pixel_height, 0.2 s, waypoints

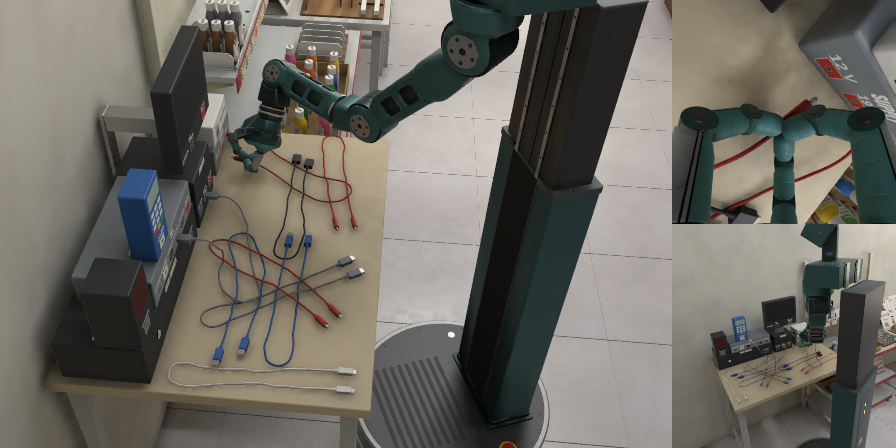R -204 1188 1464, -44 89 14, -13 -22 97, 1, tips 0 -9 137, 6 4 132, -9 5 137. Base. Camera 1220, 1 69 72, 100 -1 0

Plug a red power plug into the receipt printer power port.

R247162048493492505499t500513490i492495493m517490485 B500500500
